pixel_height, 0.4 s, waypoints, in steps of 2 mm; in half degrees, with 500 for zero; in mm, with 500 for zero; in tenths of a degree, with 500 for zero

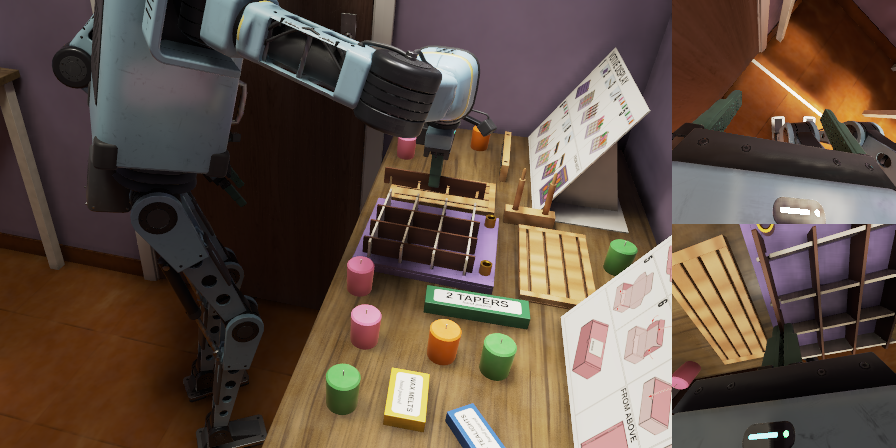R 216 546 998, 0 100 0, -28 0 -96, 3. L -240 810 1371, 54 84 4, 19 -7 -98, 110. Base. Camera 1447, 2 55 83, 100 -3 0

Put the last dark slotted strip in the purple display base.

R433184445500499500497 L239191319 B500500500
